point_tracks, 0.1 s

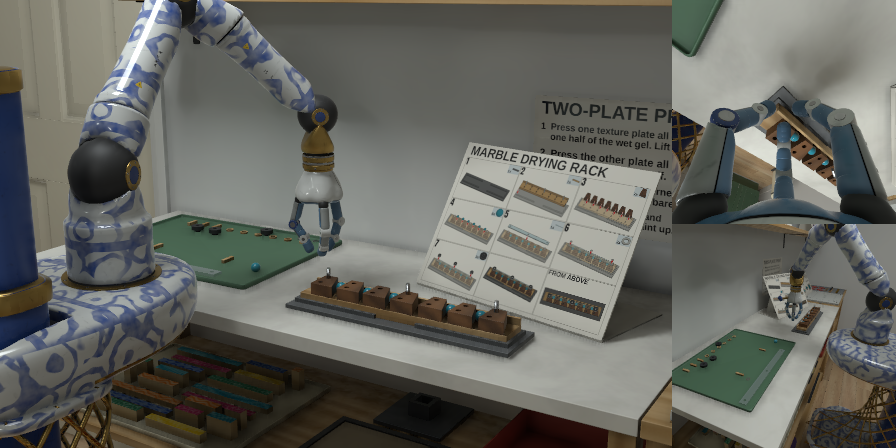R -31 42 1791, 1 97 26, 96 6 -28, 23, tips 0 -20 147, 17 10 146, -17 9 146. Base. Camera 597, -1 -97 -26
0: (317.8, 183.3, 1.760)
1: (308.2, 244.2, 1.797)
2: (329.6, 245.8, 1.785)
3: (0.000, -0.020, 0.147)
4: (0.017, 0.010, 0.146)
5: (-0.017, 0.009, 0.146)
base: (0.000, 0.000, 0.000)

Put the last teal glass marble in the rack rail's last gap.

0: (294.6, 179.4, 1.801)
1: (285.1, 239.0, 1.837)
2: (306.0, 240.5, 1.826)
3: (0.000, -0.020, 0.146)
5: (-0.016, 0.009, 0.146)
